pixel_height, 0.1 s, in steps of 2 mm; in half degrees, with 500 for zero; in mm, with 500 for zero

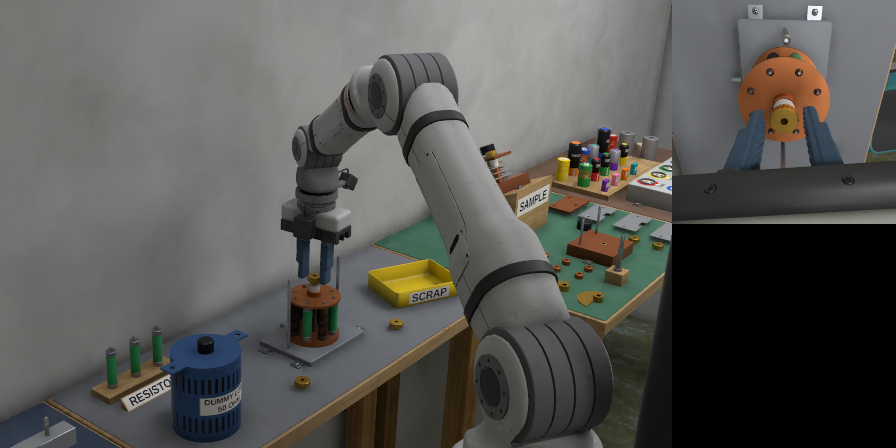R -11 675 1469, 0 100 0, 85 0 -53, 32. Camera 1603, 1 37 93, 100 -4 0

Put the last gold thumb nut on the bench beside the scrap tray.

R313272464500559500500
